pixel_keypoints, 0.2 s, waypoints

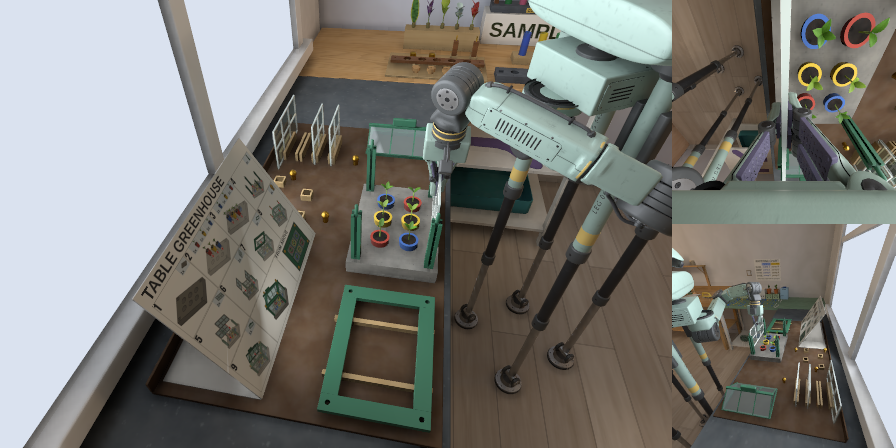R 224 -87 923, 6 59 80, -98 -12 16, 3. Base. Camera 750, -2 -72 -69

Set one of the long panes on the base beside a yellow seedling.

R607395521603453519595452518
